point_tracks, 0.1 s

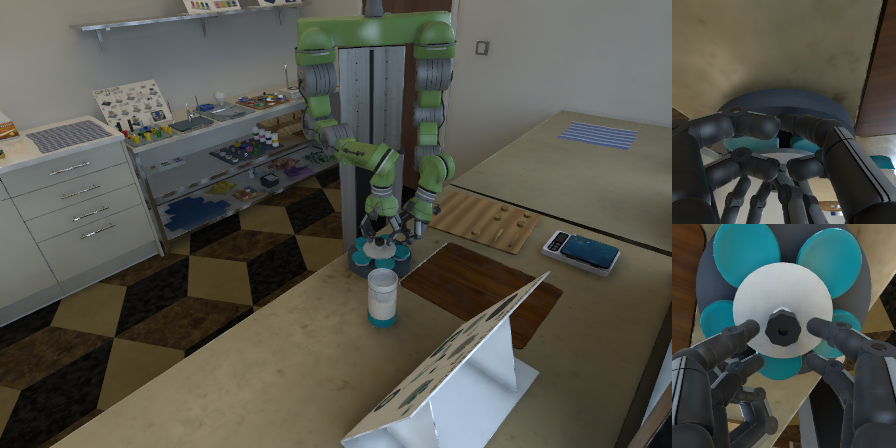R 138 39 1194, 5 84 54, -94 -15 31, 40, tips 18 -28 147, 18 28 147, -18 28 147, -18 -27 147. L 213 56 1235, -36 88 30, 47 45 -76, 0, tips 0 0 147, 18 -11 108, -18 -11 108, -18 11 108. Base. Camera 759, -5 -84 -54
0: (380.7, 201.6, 1.130)
1: (389.7, 237.5, 1.185)
2: (370.6, 234.4, 1.204)
3: (0.018, -0.028, 0.147)
4: (0.018, 0.028, 0.147)
5: (-0.018, 0.028, 0.147)
6: (-0.018, -0.027, 0.147)
10: (418.7, 206.8, 1.199)
11: (404.4, 242.4, 1.228)
12: (400.6, 239.3, 1.243)
13: (0.000, 0.000, 0.147)
14: (0.018, -0.011, 0.108)
15: (-0.018, -0.011, 0.108)
16: (-0.018, 0.011, 0.108)
base: (0.000, 0.000, 0.000)

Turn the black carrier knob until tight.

0: (378.0, 201.6, 1.130)
1: (386.4, 235.1, 1.196)
2: (368.7, 236.6, 1.194)
3: (0.018, -0.023, 0.147)
4: (0.018, 0.024, 0.147)
5: (-0.018, 0.024, 0.147)
6: (-0.018, -0.023, 0.147)
10: (418.5, 207.5, 1.201)
11: (404.3, 243.0, 1.230)
12: (400.5, 239.9, 1.245)
13: (0.001, 0.002, 0.148)
14: (0.018, -0.012, 0.109)
15: (-0.018, -0.012, 0.108)
16: (-0.018, 0.012, 0.108)
